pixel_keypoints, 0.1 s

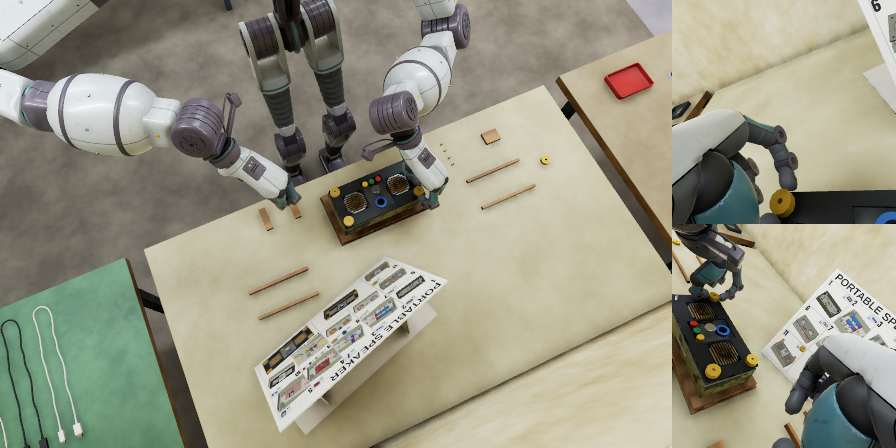R -141 -67 1068, 1 30 95, 85 50 -17, 15, tips 24 34 133, 26 83 135, 9 55 92. L 210 -83 1193, 3 33 94, -81 -55 22, 2, tips 10 -42 133, 40 -74 136, 8 -55 90. Base. Camera 1185, -1 -31 -95

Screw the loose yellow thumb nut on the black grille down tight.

R429421500432449499442459500t500500500i501500500m500500500 L589418500578445501587454499t502505500i498495500m500500499 B500500500
